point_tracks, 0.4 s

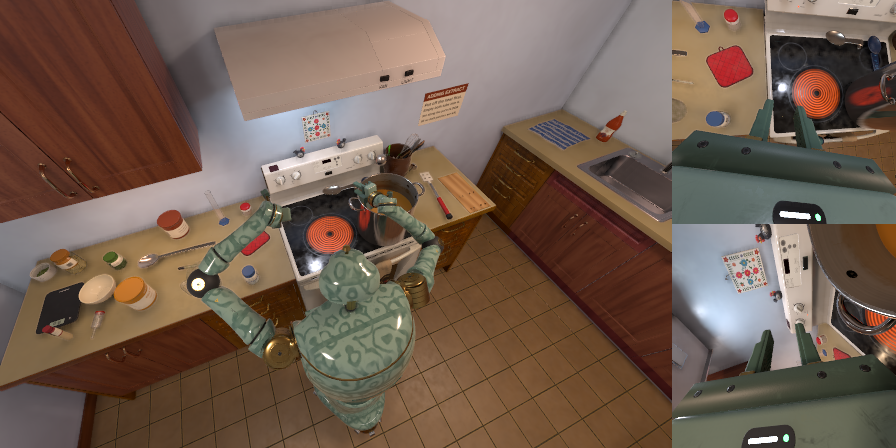R 96 -168 1240, -54 -45 71, 18 76 62, 32. L -227 -27 1080, -5 3 100, 99 -13 5, 30. Base. Camera 1234, -3 -62 -79
0: (372.3, 196.7, 1.155)
1: (355.1, 182.0, 1.224)
2: (356.5, 191.4, 1.256)
10: (273.2, 214.7, 0.960)
11: (284.8, 215.6, 1.081)
12: (272.5, 217.2, 1.079)
base: (0.000, 0.000, 0.000)

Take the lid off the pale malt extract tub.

0: (372.7, 196.6, 1.155)
1: (355.5, 181.9, 1.225)
2: (356.9, 191.3, 1.257)
10: (273.8, 214.5, 0.961)
11: (285.3, 215.4, 1.082)
12: (272.9, 217.0, 1.079)
base: (-0.001, 0.013, 0.000)
